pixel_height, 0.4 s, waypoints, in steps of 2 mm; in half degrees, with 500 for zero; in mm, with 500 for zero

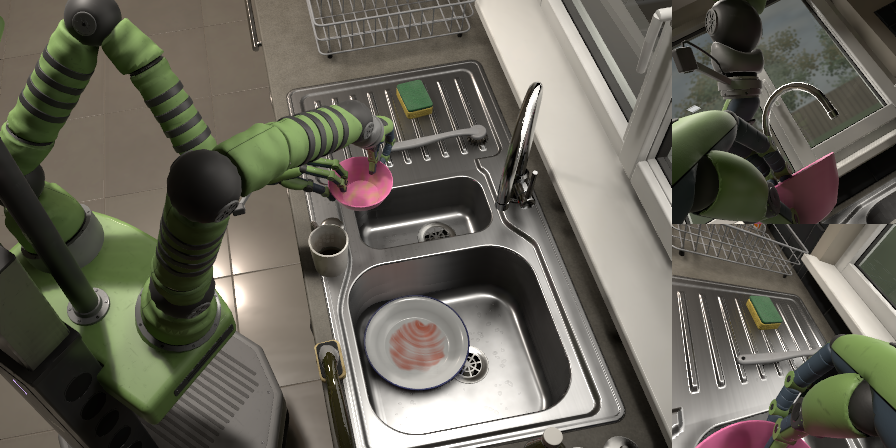R 10 1232 1025, -3 100 -4, 54 5 84, 0, tips 15 33 146, 24 45 144, 6 47 143. L -73 1248 973, 81 58 -2, -58 81 0, 31, tips 14 -18 147, 23 -63 144, 6 -64 144. Camera 2301, -5 81 58, 100 6 0

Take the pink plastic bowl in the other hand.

R373164535t503516499i496488495m500494498 L334189527500500500490t500495500i500504500m500505500
